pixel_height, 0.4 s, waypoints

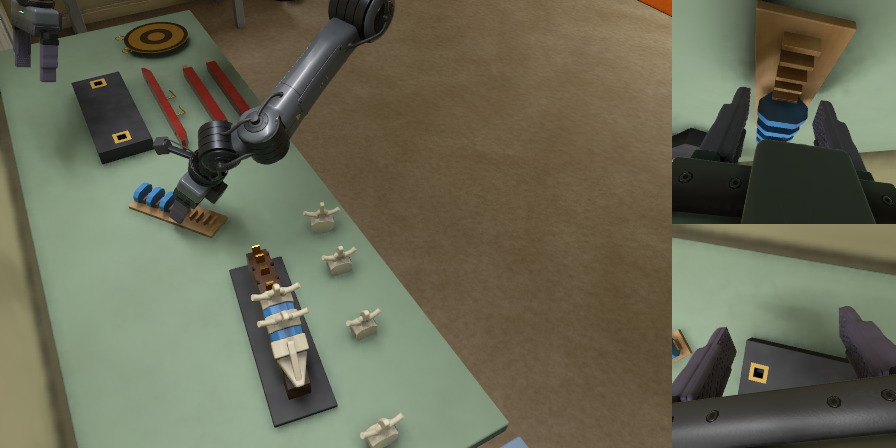R -606 599 1012, -22 91 -35, -76 7 65, 94. L -290 771 795, -46 86 21, -41 0 -91, 60. Base. Camera 809, 0 72 69, 100 0 0

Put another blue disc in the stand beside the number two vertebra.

R034067210 L187207030500500500500
